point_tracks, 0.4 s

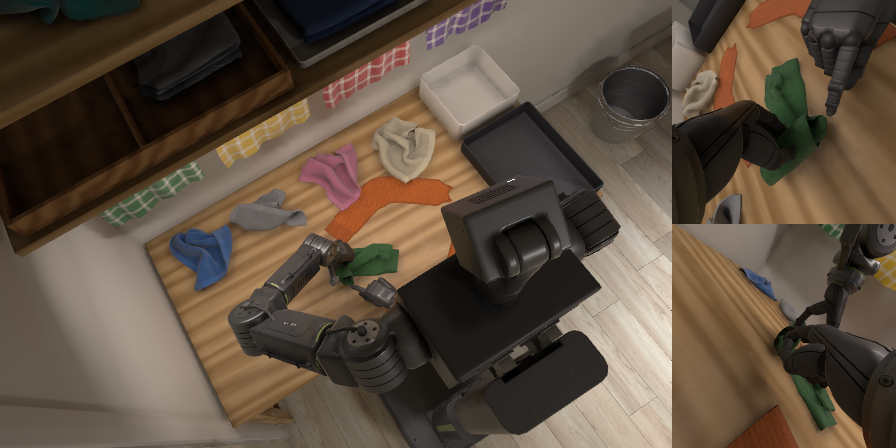R 94 199 1484, -21 14 97, -77 -63 -7, 0, tips 27 65 79, 24 93 101, 4 34 53, -8 32 49, -18 31 46. L 7 118 1497, -21 47 86, -81 40 -42, 9, tips 13 -31 103, 17 -52 104, 3 -52 104, -11 -49 102, -24 -50 92. Base. Camera 2288, -10 -36 -93
0: (381.2, 294.2, 1.368)
1: (371.5, 296.8, 1.485)
2: (366.0, 292.3, 1.483)
3: (0.027, 0.065, 0.079)
4: (0.024, 0.093, 0.101)
5: (0.004, 0.034, 0.053)
6: (-0.008, 0.032, 0.049)
7: (-0.018, 0.031, 0.046)
10: (347.2, 246.4, 1.394)
11: (333.2, 267.3, 1.490)
12: (341.5, 262.8, 1.503)
13: (0.013, -0.031, 0.103)
14: (0.017, -0.052, 0.104)
15: (0.003, -0.052, 0.104)
16: (-0.011, -0.049, 0.102)
17: (-0.024, -0.050, 0.092)
base: (0.000, 0.000, 0.000)

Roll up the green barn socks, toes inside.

0: (384.6, 294.5, 1.366)
1: (375.0, 296.4, 1.483)
2: (369.7, 291.7, 1.482)
4: (0.024, 0.092, 0.101)
6: (-0.009, 0.031, 0.049)
7: (-0.018, 0.031, 0.045)
10: (364.1, 240.4, 1.416)
11: (341.1, 263.6, 1.495)
12: (346.4, 261.8, 1.508)
13: (0.014, -0.039, 0.100)
14: (0.017, -0.046, 0.103)
15: (0.003, -0.051, 0.104)
